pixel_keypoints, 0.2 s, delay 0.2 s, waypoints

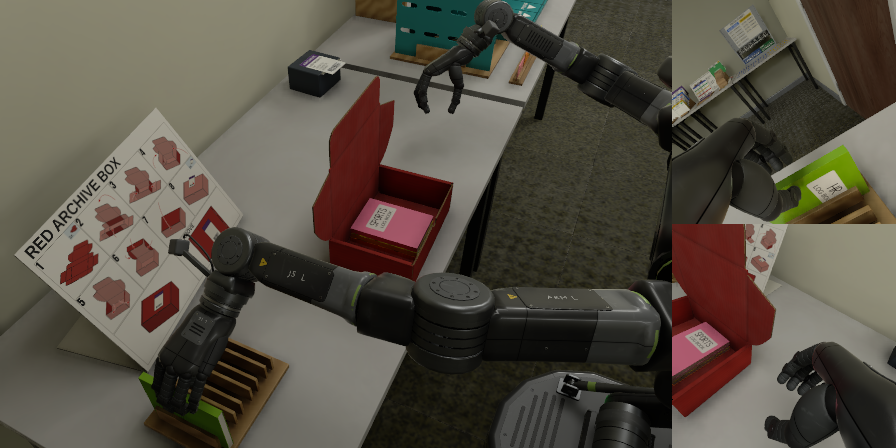R 234 -264 1274, -1 94 33, -99 -4 9, 40, tips 15 20 124, 21 74 125, 4 74 125, -13 75 122, -28 77 110. L -228 241 824, -19 82 54, 45 -41 79, 26, tips 15 -26 125, 21 -67 126, 4 -68 125, -13 -68 122, -27 -70 110. Base. Camera 1647, -3 -72 -69

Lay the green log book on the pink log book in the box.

R605243500614326500590325500t500500500i500500500m500500499r500499500l500500500 L352670519358739518338769520t500500500i500500500m500501500r500499500l500500500 B500500500
